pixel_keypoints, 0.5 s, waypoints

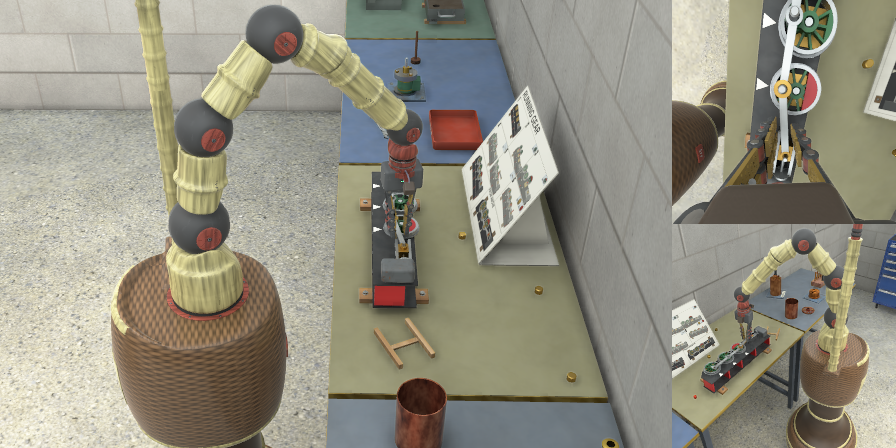R 154 6 2019, 0 81 59, 98 -11 14, 22. Base. Camera 1345, -1 -81 -59

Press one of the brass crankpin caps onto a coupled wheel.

R594428484580492485601490484 B500500500
